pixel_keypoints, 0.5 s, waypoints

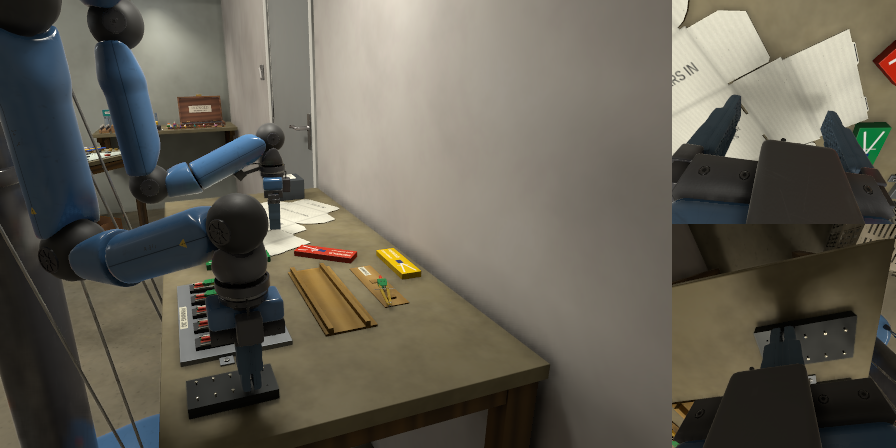R -118 212 637, 1 95 31, -95 11 -30, 3. L -168 -13 1275, 2 95 31, 13 31 -94, 94. Base. Camera 441, -2 -95 -31

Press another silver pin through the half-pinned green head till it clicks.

R395570569408680563395684566 L436428500 B500500500
